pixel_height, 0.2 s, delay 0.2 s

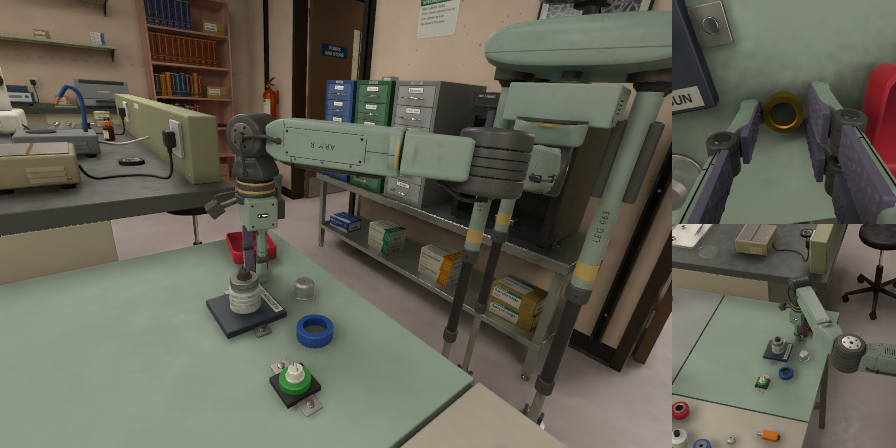R -129 314 555, 0 100 0, -44 0 90, 33. Camera 333, 2 36 93, 100 -6 0

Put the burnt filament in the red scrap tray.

R258264025500500500507
